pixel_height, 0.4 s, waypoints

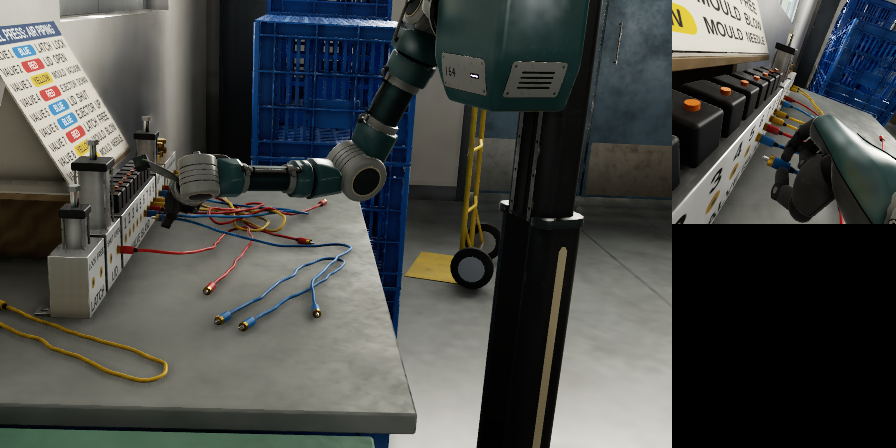R -319 447 1490, -38 87 30, -3 -34 94, 2, tips 18 34 107, 19 57 109, 7 46 61, -10 44 55, -22 43 50. Base. Camera 492, 1 28 96, 100 -5 0

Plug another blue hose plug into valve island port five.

R157221042500499497498t500513493i503485490m500500501r500500500l501499501
